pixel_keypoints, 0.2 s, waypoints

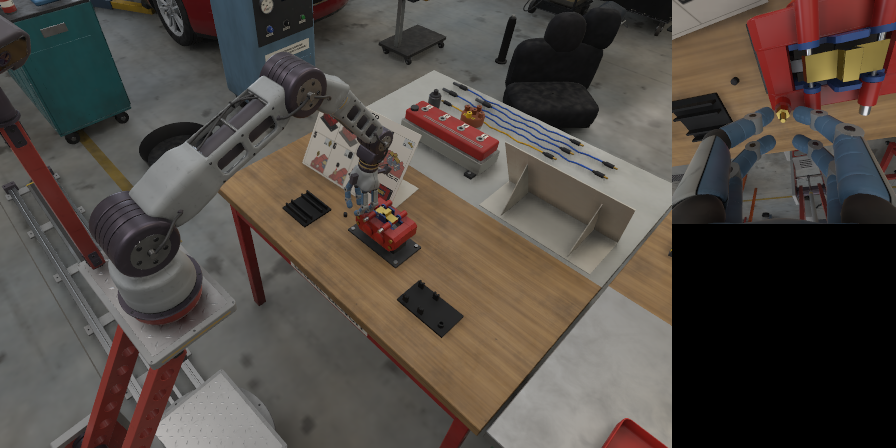R 70 -55 1414, -15 74 66, 54 62 -57, 20, tips 18 -18 147, 18 18 146, -18 17 146, -18 -18 146. Base. Camera 1149, -1 -67 -74

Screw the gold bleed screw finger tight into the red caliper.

R529425501517471495531478500i500501500m500500500r500501500
